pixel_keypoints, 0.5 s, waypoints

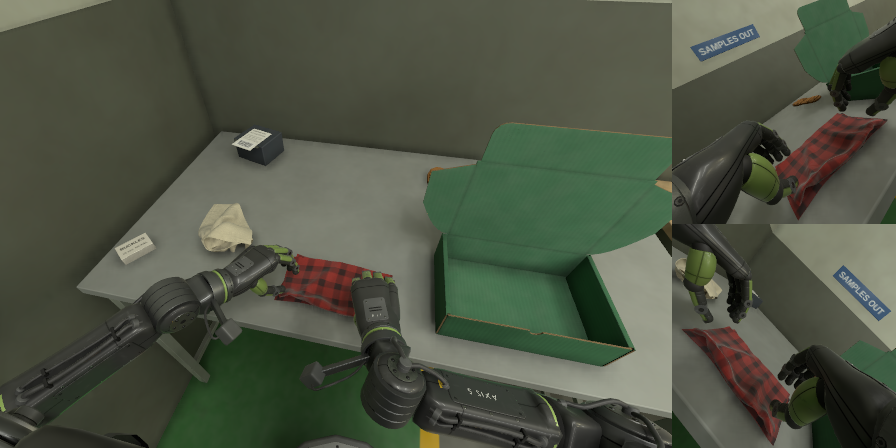R 54 151 578, 6 25 97, -12 -96 25, 30, tips 15 25 124, 21 69 125, 4 70 126, -13 70 122, -27 72 109. L -103 114 616, 41 39 83, -51 85 -14, 30, tips 15 -24 124, 21 -69 125, 4 -69 125, -13 -70 121, -28 -72 109. Base. Head 12 47. Camera 597, 0 -69 -73

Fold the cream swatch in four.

R526611509526634506523590509t500500500i500500500m500500500r500500500l500500500 L410554510441596507455561509t500500500i500500500m500500500r500500500l500500500 B517532500
